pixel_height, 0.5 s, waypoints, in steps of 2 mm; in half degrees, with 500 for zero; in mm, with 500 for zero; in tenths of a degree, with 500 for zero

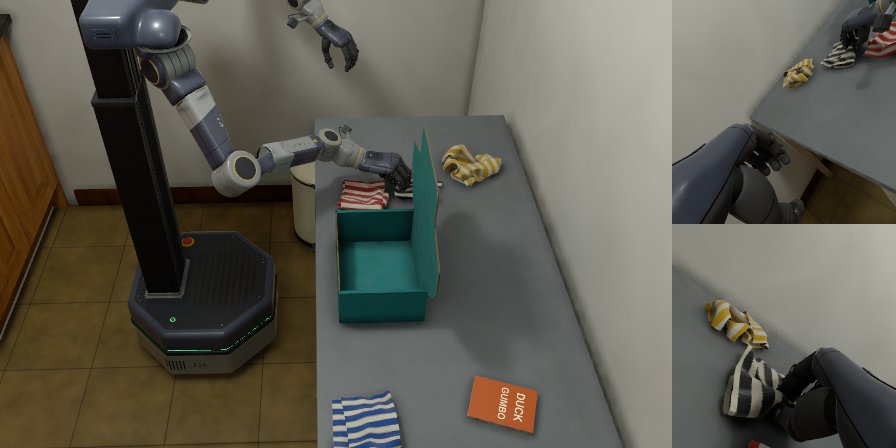R 171 1215 1438, 50 87 -6, 86 -50 -10, 0, tips 15 43 122, 21 58 125, 5 58 124, -13 54 122, -28 56 109. L 5 1102 1864, 12 99 -7, -87 14 47, 43, tips 15 -18 124, 21 -76 125, 4 -76 125, -12 -76 122, -27 -78 109. Base. Camera 2044, 0 69 72, 100 0 0

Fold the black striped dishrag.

R398182415500500500527t500483503i500510501m499509501r500512500l500512500 L338065471500500500501t500500500i500500500m500500500r500500500l500500500 B500500500
